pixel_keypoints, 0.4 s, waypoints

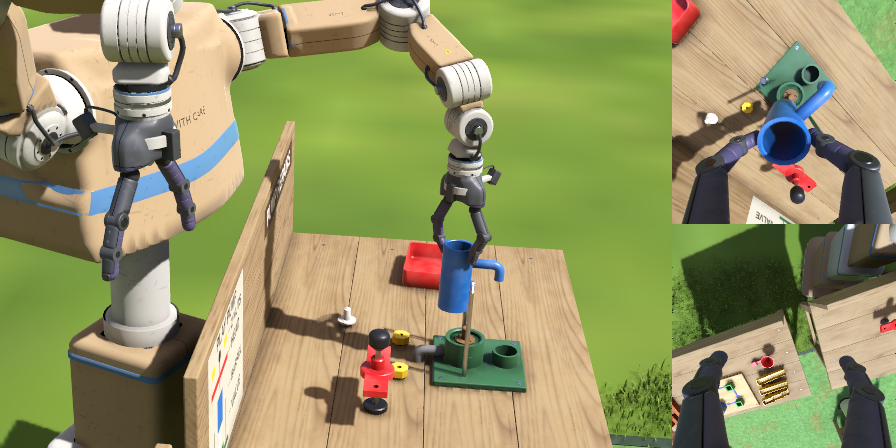R -203 20 1216, -1 92 39, 44 -34 83, 126, tips 0 -74 146, 0 74 147. L 214 47 1947, -3 92 39, 67 31 -67, 48, tips 0 33 145, 0 -32 146. Base. Camera 1034, 3 -92 -40

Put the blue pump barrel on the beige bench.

R311370500276562500352492500 L571449504577551507556536502t500477493i500534488 B500500500
